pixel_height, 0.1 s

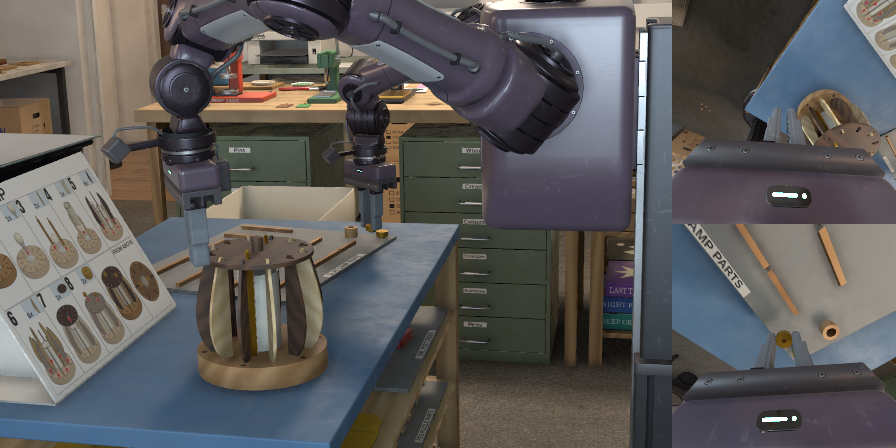R 51 523 2139, 0 100 0, -58 0 81, 23. L -179 354 1318, 3 100 5, -33 -4 94, 8. Base. Camera 574, -1 24 97, 100 4 0

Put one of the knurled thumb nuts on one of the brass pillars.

R365216071500490500494 L198253220500500500501 B500500500
